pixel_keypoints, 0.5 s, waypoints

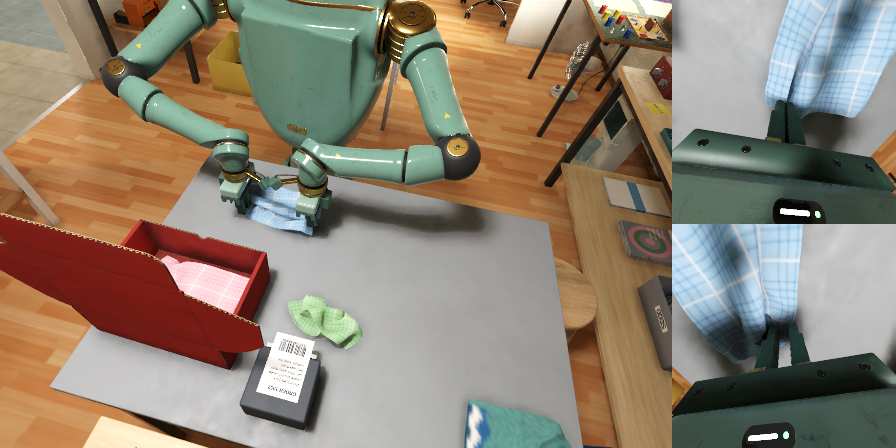R -250 -46 997, -7 62 78, -23 75 -62, 15. L -63 -7 948, -7 62 78, 24 -75 62, 2. Base. Camera 784, 6 -62 -79

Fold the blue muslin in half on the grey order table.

R402424506410467502406478507 L475447500476492498473498503 B500500500
